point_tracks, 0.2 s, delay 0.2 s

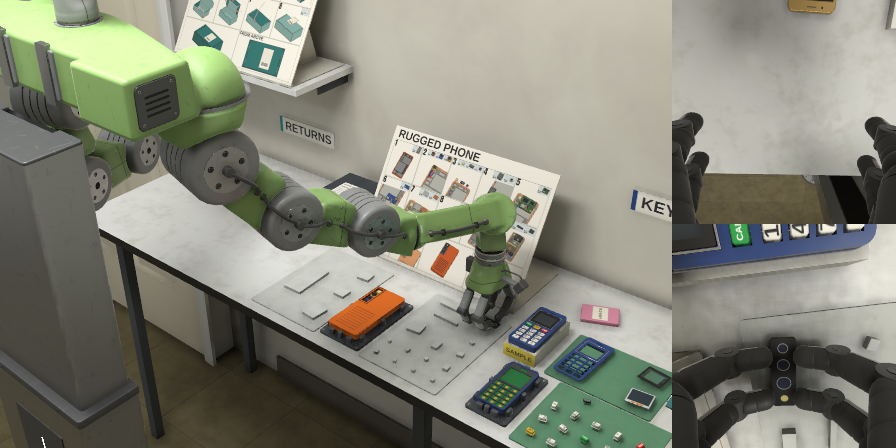R 306 199 1760, 4 87 49, -72 36 -59, 14, tips 19 -15 130, 18 15 131, -18 15 131, -18 -15 131. L -286 -120 2035, 3 86 50, 75 32 -59, 126, tips 18 74 147, 18 -74 147, -18 -74 147, -18 74 147. Base. Camera 1077, -3 -86 -50
0: (487.9, 271.1, 1.701)
1: (490.0, 316.9, 1.770)
2: (479.6, 324.1, 1.750)
3: (0.019, -0.015, 0.130)
4: (0.018, 0.015, 0.131)
5: (-0.018, 0.015, 0.131)
6: (-0.018, -0.015, 0.131)
10: (208.7, 125.2, 1.975)
11: (234.9, 180.9, 1.993)
12: (193.8, 163.5, 2.078)
13: (0.018, 0.074, 0.147)
14: (0.018, -0.074, 0.147)
15: (-0.018, -0.074, 0.147)
16: (-0.018, 0.074, 0.147)
base: (0.000, 0.000, 0.000)

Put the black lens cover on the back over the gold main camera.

0: (471.1, 258.9, 1.700)
1: (472.5, 307.1, 1.764)
2: (464.9, 310.4, 1.755)
3: (0.019, -0.011, 0.128)
4: (0.018, 0.007, 0.127)
5: (-0.018, 0.006, 0.127)
6: (-0.018, -0.007, 0.127)
10: (208.6, 125.3, 1.975)
11: (234.9, 180.9, 1.993)
12: (193.8, 163.5, 2.078)
